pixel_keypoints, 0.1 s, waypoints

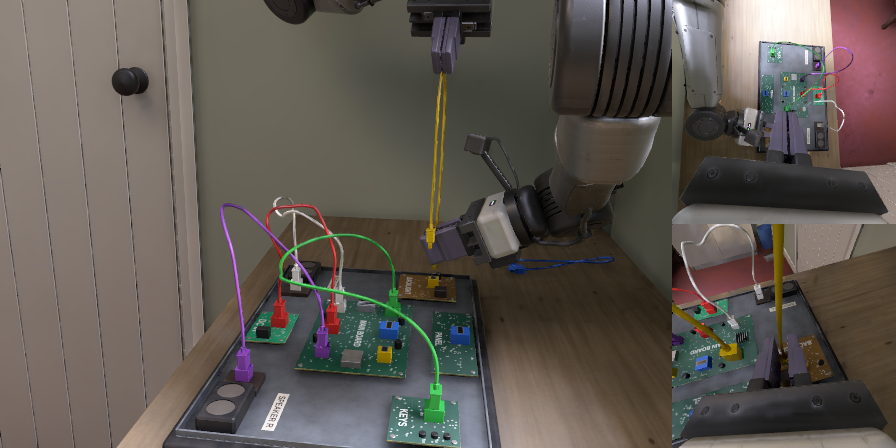R 126 27 818, -84 32 43, 33 -32 89, 13. L 122 -193 740, -20 89 -41, -96 -9 28, 1. Base. Camera 344, 1 -96 -27

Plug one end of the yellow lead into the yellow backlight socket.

R696487532604537523605529510 L620159512600274512614274514 B500500500
